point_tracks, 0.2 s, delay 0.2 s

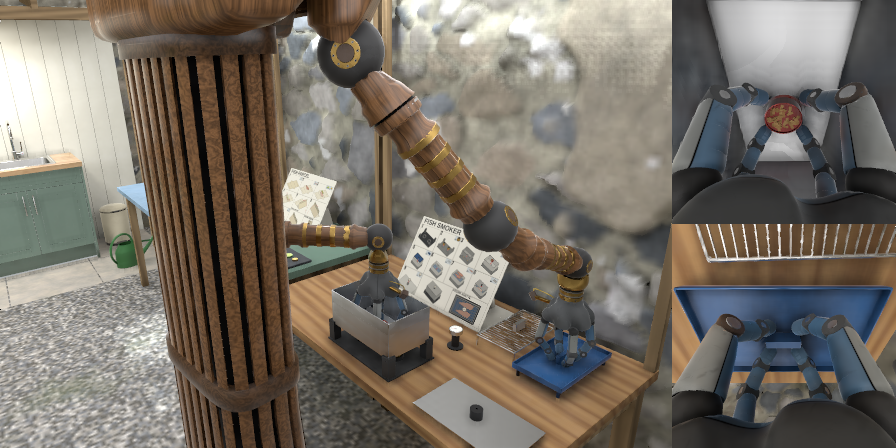R 638 368 1372, 4 95 32, 99 2 -17, 39, tips 0 -30 179, 29 0 178, 0 29 178, -29 0 179. L 132 307 1496, 3 95 32, -16 32 -93, 66, tips 0 43 178, 43 0 179, 0 -43 179, -42 0 179. Base. Camera 862, -4 -95 -32
0: (567.0, 316.2, 1.334)
1: (550.9, 353.4, 1.377)
2: (573.3, 354.6, 1.367)
3: (0.000, -0.030, 0.179)
4: (0.029, 0.000, 0.178)
5: (0.000, 0.029, 0.178)
6: (-0.029, 0.000, 0.179)
10: (377.9, 287.7, 1.458)
11: (377.0, 330.6, 1.455)
12: (379.2, 316.2, 1.536)
13: (0.000, 0.043, 0.178)
14: (0.043, 0.000, 0.179)
15: (0.000, -0.043, 0.179)
16: (-0.042, 0.000, 0.179)
base: (0.000, 0.000, 0.000)

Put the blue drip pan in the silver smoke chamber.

0: (567.0, 316.3, 1.334)
1: (556.2, 353.8, 1.375)
2: (568.1, 354.4, 1.370)
3: (0.000, -0.014, 0.179)
4: (0.015, 0.000, 0.180)
5: (0.000, 0.015, 0.179)
6: (-0.014, 0.000, 0.179)
